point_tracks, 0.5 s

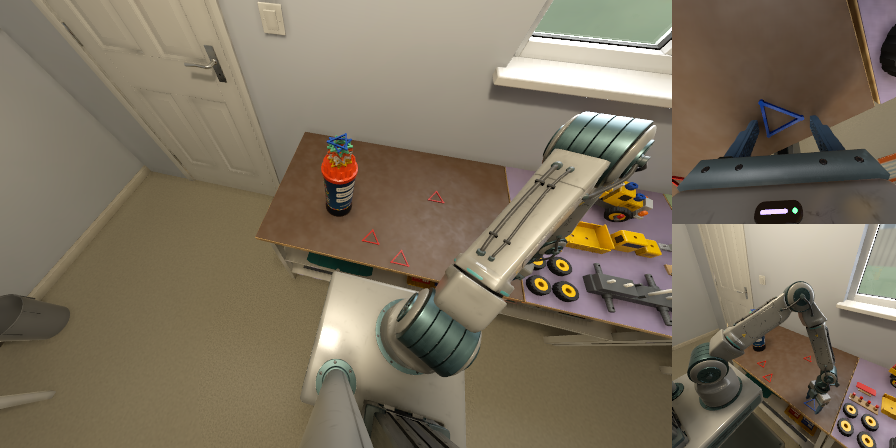R 542 177 791, -15 61 78, 72 61 -34, 73. Base. Camera 1539, 0 -49 -87
0: (514.8, 256.3, 0.697)
1: (476.2, 264.3, 0.806)
2: (501.4, 282.3, 0.775)
base: (0.000, 0.000, 0.000)

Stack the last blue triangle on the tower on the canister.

0: (513.1, 257.2, 0.703)
1: (475.1, 264.9, 0.813)
2: (500.0, 282.8, 0.781)
